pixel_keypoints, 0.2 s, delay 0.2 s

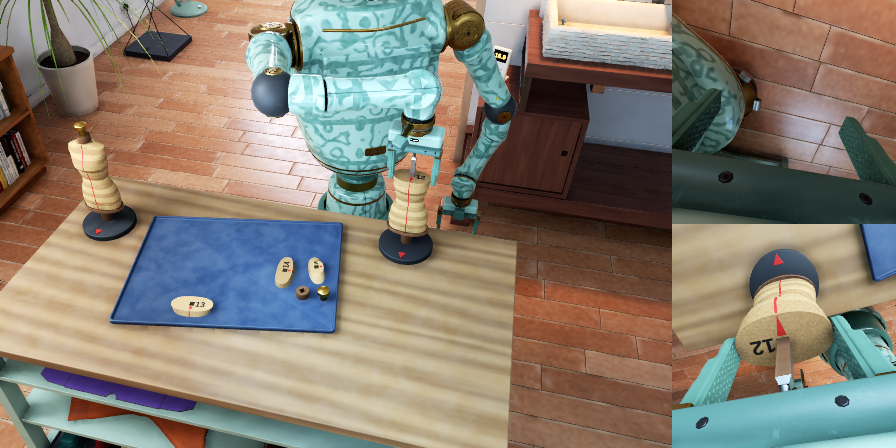R 168 -107 1374, 0 76 65, -96 -19 22, 83. L 412 17 2137, 0 76 65, 98 14 -16, 110. Base. Camera 1862, 0 -76 -65

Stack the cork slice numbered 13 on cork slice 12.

R580352497601429496550416498 L623465500 B500500500
